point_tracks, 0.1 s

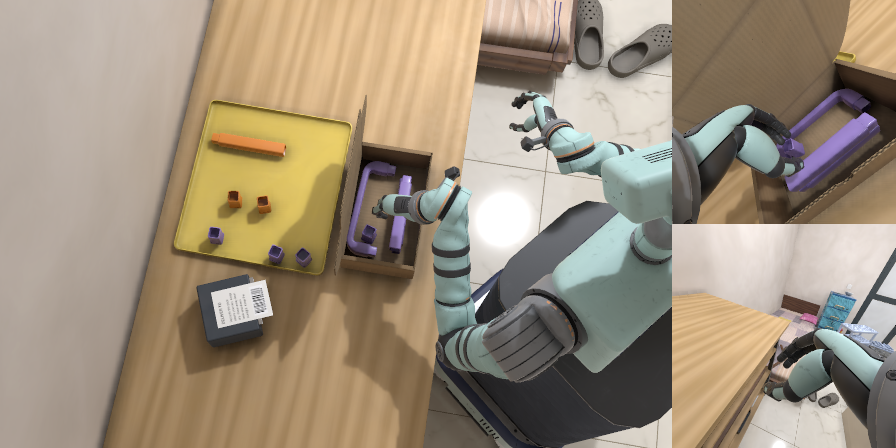R 373 -226 1778, -50 3 87, 20 -97 14, 33, tips 13 16 104, 18 62 105, 4 62 105. L 124 -22 1762, 4 25 97, 98 16 -9, 32, tips 13 -17 104, 18 -62 105, 3 -61 105. Base. Camera 2567, -2 -30 -95
0: (556.7, 105.6, 1.674)
1: (512.9, 126.1, 1.774)
2: (517.2, 101.8, 1.782)
3: (0.013, 0.016, 0.104)
4: (0.018, 0.062, 0.105)
5: (0.004, 0.062, 0.105)
10: (396.7, 195.5, 1.646)
11: (407.7, 214.3, 1.760)
12: (382.8, 210.2, 1.764)
13: (0.013, -0.017, 0.104)
14: (0.018, -0.062, 0.105)
15: (0.003, -0.061, 0.105)
base: (0.000, 0.000, 0.000)

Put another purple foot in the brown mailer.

0: (556.6, 105.8, 1.674)
1: (512.7, 126.3, 1.774)
2: (517.1, 101.9, 1.782)
10: (385.7, 221.3, 1.630)
11: (398.5, 237.8, 1.743)
12: (373.4, 233.5, 1.749)
